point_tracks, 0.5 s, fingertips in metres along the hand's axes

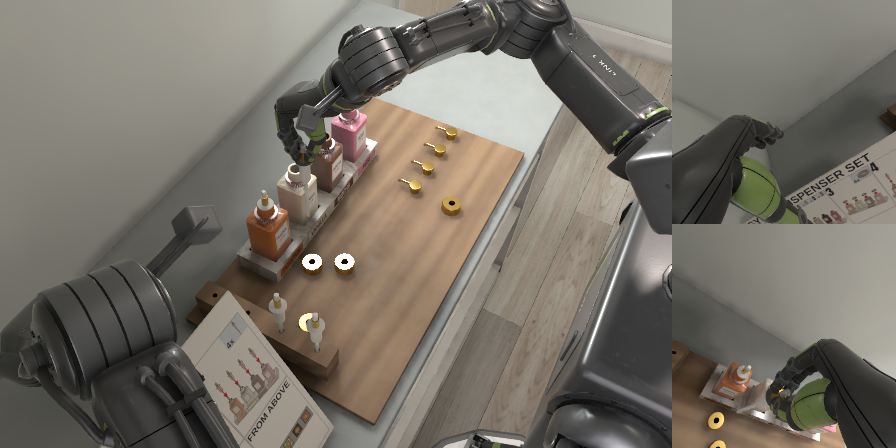R -47 -105 903, 1 63 78, -79 -47 38, 2, tips 16 37 124, 24 55 125, 7 55 125, -10 41 59, -21 40 53. L -213 130 550, 1 62 78, 86 39 -32, 96, tips 15 12 123, 21 -106 124, 4 -106 125, -13 -107 122, -28 -104 102. Base. Camera 920, -1 -63 -78
0: (298.8, 84.9, 0.810)
1: (309.0, 154.0, 0.899)
2: (297.2, 147.6, 0.907)
3 thumb: (0.016, 0.037, 0.124)
4 index: (0.024, 0.055, 0.125)
5 middle: (0.007, 0.055, 0.125)
6 ring: (-0.010, 0.041, 0.059)
7 little: (-0.021, 0.040, 0.053)
10: (44.8, 298.0, 0.456)
11: (145.5, 400.8, 0.532)
12: (49.1, 339.8, 0.569)
13 thumb: (0.015, 0.012, 0.123)
14 index: (0.021, -0.106, 0.124)
15 middle: (0.004, -0.106, 0.125)
16 ring: (-0.013, -0.107, 0.122)
17 little: (-0.028, -0.104, 0.102)
base: (0.000, 0.000, 0.000)

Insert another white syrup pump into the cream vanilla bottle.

0: (290.0, 31.8, 0.842)
1: (300.2, 103.3, 0.932)
2: (290.0, 98.1, 0.940)
3 thumb: (0.015, 0.045, 0.121)
4 index: (0.023, 0.050, 0.123)
5 middle: (0.006, 0.051, 0.123)
6 ring: (-0.010, 0.042, 0.057)
7 little: (-0.021, 0.042, 0.051)
10: (46.0, 296.1, 0.457)
11: (146.3, 399.1, 0.532)
12: (50.0, 338.3, 0.570)
